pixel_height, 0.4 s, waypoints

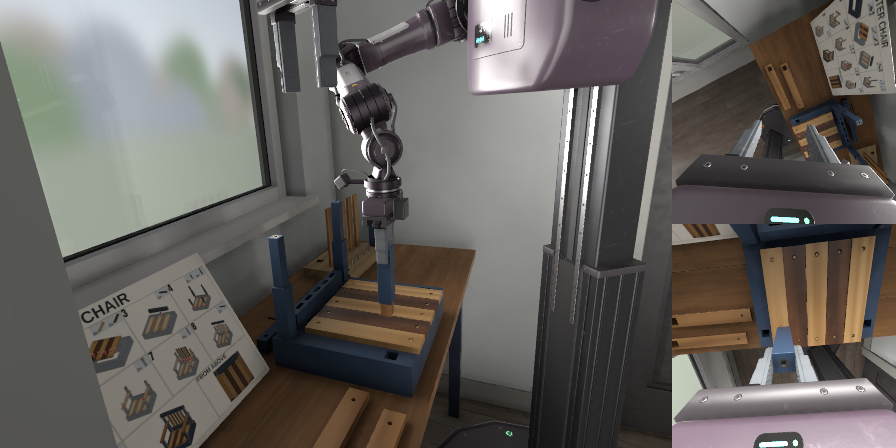R 78 287 732, 0 100 0, 42 0 91, 28. L -29 -31 459, 0 100 1, -59 -1 81, 63. Base. Camera 546, -2 29 96, 100 7 0

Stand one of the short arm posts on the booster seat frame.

R389282227500500500472 L307078577 B500500500
